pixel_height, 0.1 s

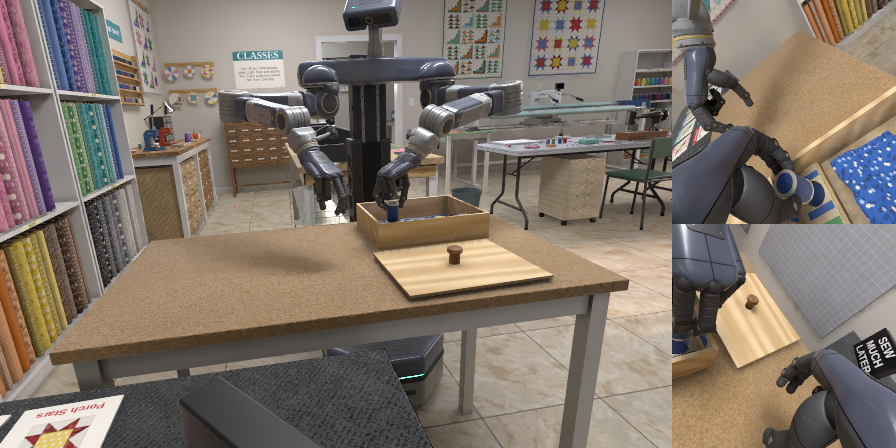R -23 228 939, 0 100 0, 64 0 -77, 49, tips 15 15 125, 24 79 126, 6 79 126, -10 40 66, -22 39 60. L 136 248 1020, 0 100 0, 98 0 19, 26, tips 15 -25 124, 24 -65 126, 6 -67 125, -10 -42 56, -22 -42 51. Base. Camera 360, -1 28 96, 100 5 0

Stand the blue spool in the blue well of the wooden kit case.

R330206131500500500499t500501500i500499500m500499500r500500500l500500499 L391207099500502500485t501490498i499505499m500504499r500500500l500500500 B500500500
